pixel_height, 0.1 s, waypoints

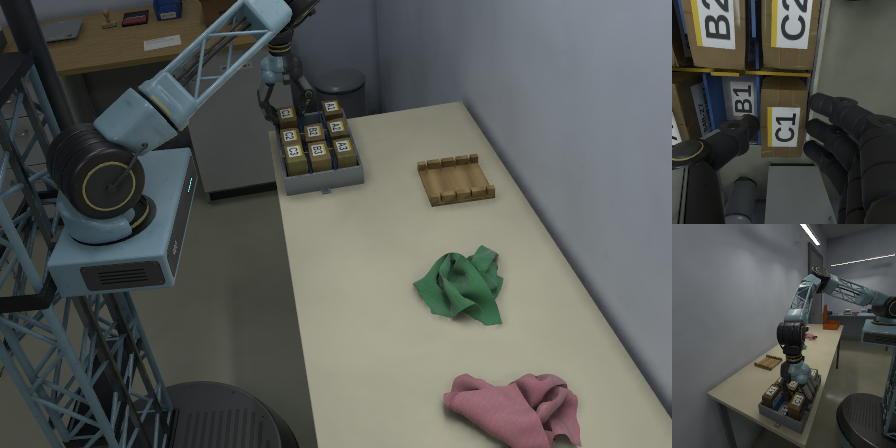R -223 915 1709, -4 100 -1, -99 -4 -16, 51, tips 0 -39 176, 30 35 178, 0 35 178, -30 35 178. Camera 1019, -5 61 79, 100 9 0

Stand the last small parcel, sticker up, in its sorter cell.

R284098140500501500511t500494500i500507500m500507500r500507500
